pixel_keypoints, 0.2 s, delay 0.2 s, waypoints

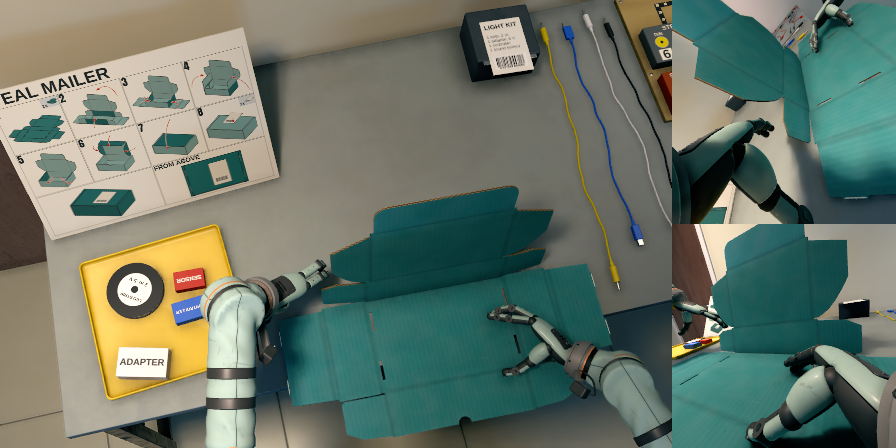R 278 202 1344, -84 29 46, -21 -95 22, 81, tips 17 -7 103, 18 89 104, 3 91 105. L -74 126 1314, -5 32 95, -75 61 -25, 81, tips 13 31 89, 18 -110 90, 4 -111 91. Base. Camera 2143, 0 -35 -94

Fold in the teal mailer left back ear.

R731654505669718506655641505t488503500i500500500m493487501 L454585501t500500500i500500500m500500500 B501500500
